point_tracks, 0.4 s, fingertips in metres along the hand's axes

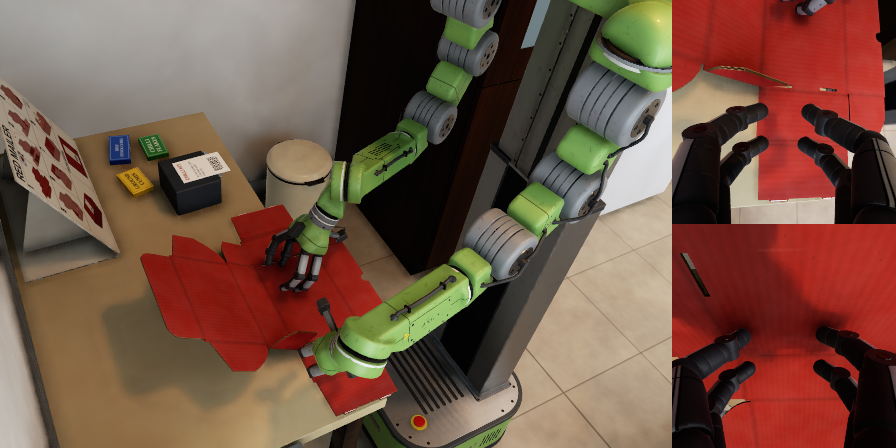R -111 105 1356, -53 74 41, 46 66 -60, 60, tips 18 -38 146, 18 38 147, -18 38 147, -18 -38 147. L -15 233 1174, -22 21 95, 89 -36 28, 30, tips 19 23 146, 18 -23 146, -18 -23 147, -18 22 147. Base. Camera 1062, 11 -71 -70
0: (312.0, 230.7, 1.307)
1: (275.2, 259.4, 1.380)
2: (290.6, 285.9, 1.332)
3 thumb: (0.018, -0.038, 0.146)
4 index: (0.018, 0.038, 0.147)
5 middle: (-0.018, 0.038, 0.147)
6 ring: (-0.018, -0.038, 0.147)
10: (342.0, 348.2, 1.060)
11: (339.2, 344.3, 1.181)
12: (314.8, 355.7, 1.167)
13 thumb: (0.019, 0.023, 0.146)
14 index: (0.018, -0.023, 0.146)
15 middle: (-0.018, -0.023, 0.147)
16 ring: (-0.018, 0.022, 0.147)
base: (0.000, 0.000, 0.000)

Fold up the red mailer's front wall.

0: (303.8, 235.4, 1.303)
1: (273.3, 261.3, 1.393)
2: (290.8, 292.2, 1.339)
3 thumb: (0.018, -0.038, 0.147)
4 index: (0.018, 0.049, 0.148)
5 middle: (-0.018, 0.037, 0.147)
6 ring: (-0.018, -0.037, 0.147)
10: (360.7, 289.2, 1.109)
11: (353.1, 315.7, 1.215)
12: (330.0, 322.7, 1.193)
13 thumb: (0.019, 0.024, 0.147)
15 middle: (-0.018, -0.024, 0.147)
16 ring: (-0.018, 0.023, 0.147)
